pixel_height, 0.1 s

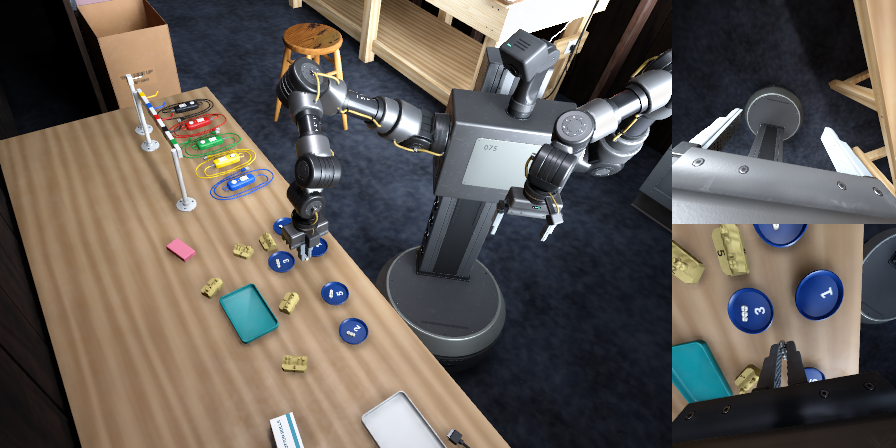R -24 977 797, 0 100 1, 83 0 56, 9. L 492 817 762, 0 100 0, -99 0 13, 110. Camera 1046, 4 73 68, 100 -6 0

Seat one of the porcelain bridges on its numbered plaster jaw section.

R298266069500538500497
